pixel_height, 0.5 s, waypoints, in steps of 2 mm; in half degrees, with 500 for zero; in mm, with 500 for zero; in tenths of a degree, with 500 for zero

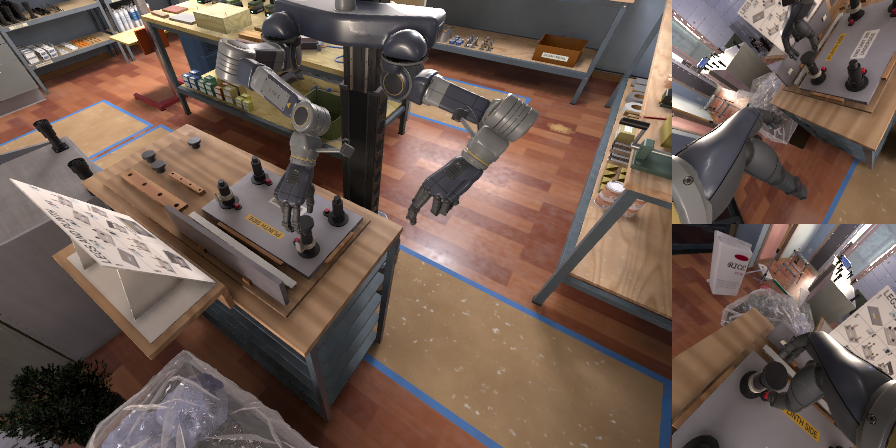R -105 588 547, 0 100 0, -43 0 -90, 56, tips 15 12 124, 24 82 125, 6 82 126, -10 41 61, -21 40 55. L 203 537 517, 0 100 0, 92 0 40, 96, tips 15 12 123, 23 -106 124, 6 -106 125, -10 -40 66, -22 -39 60. Base. Camera 1605, -3 75 67, 100 4 0

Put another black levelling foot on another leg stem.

R249189513500474500503t500498500i500501500m500502500r500499505l500499505 L433208534500500500500t500500500i500500500r500500500l501501500 B500500500
